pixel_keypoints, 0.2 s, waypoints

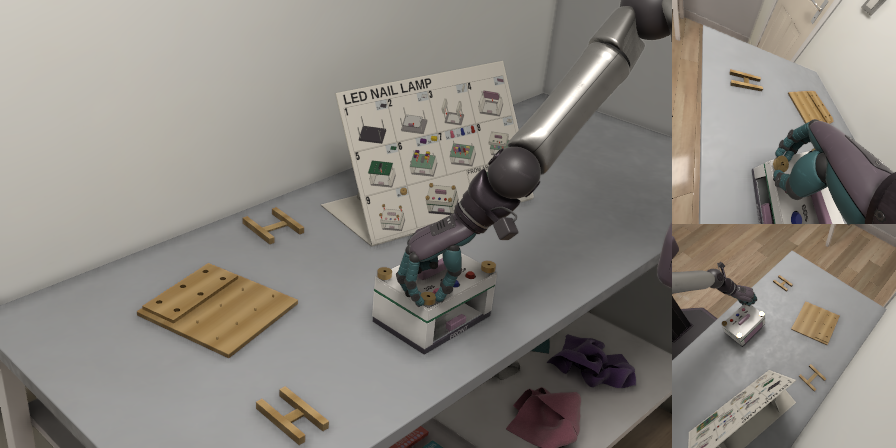R 146 112 1407, -2 87 49, -100 0 -4, 17, tips 13 31 123, 23 62 125, 6 64 125, -10 41 57, -21 41 52. Base. Camera 891, 3 -87 -49

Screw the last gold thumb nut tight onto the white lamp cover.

R598505499597608496584601503t505510498i499495499m500492498r499500499l500501498 B500500500
